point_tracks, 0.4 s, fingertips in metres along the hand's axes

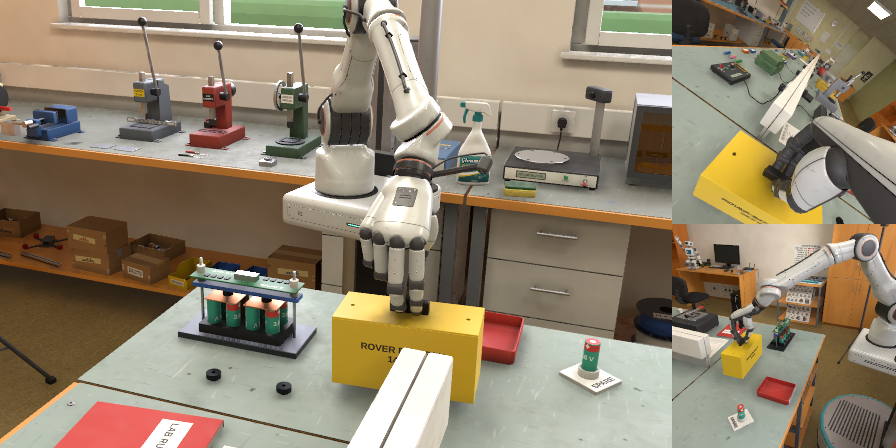R 120 121 1217, -1 95 30, -31 28 -91, 8, tips 21 51 176, 34 80 178, 8 81 178, -15 61 80, -31 59 72. Base. Camera 686, 2 -94 -33
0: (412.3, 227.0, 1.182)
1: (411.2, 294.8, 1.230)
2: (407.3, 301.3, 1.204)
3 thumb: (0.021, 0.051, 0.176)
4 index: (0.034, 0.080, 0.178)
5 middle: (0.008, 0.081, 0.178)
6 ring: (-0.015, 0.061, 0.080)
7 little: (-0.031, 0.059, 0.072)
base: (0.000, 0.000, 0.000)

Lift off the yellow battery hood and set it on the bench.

0: (412.9, 238.0, 1.187)
1: (411.6, 306.4, 1.231)
2: (408.9, 311.0, 1.213)
3 thumb: (0.023, 0.070, 0.170)
4 index: (0.032, 0.070, 0.174)
5 middle: (0.008, 0.073, 0.174)
6 ring: (-0.015, 0.062, 0.079)
7 little: (-0.030, 0.059, 0.072)
